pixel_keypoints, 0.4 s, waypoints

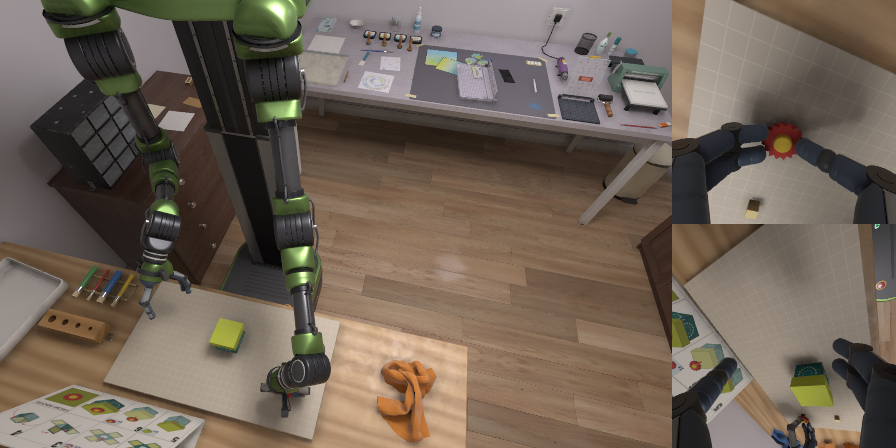R -491 226 1050, 6 83 55, 52 -50 69, 101, tips 0 -59 146, 12 59 147, -12 59 147. L -139 476 1020, -4 60 80, -100 0 -5, 25, tips 0 19 130, 12 -23 131, -12 -24 131. Base. Camera 1940, 0 -59 -81

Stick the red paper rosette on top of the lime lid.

R319567500315636497351593503t500500500i500500500m500500500 L442721472441738476451738475t500496498i500506498m500505499 B500500500
